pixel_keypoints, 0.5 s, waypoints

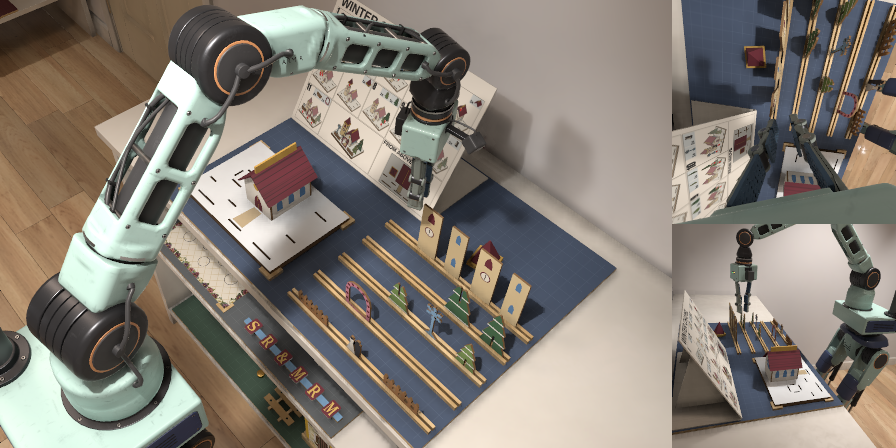R 144 -54 1216, -1 64 77, -41 70 -59, 22. Base. Camera 1914, 0 -64 -77

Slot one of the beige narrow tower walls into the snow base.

R635422488633486486617504492 B500500500
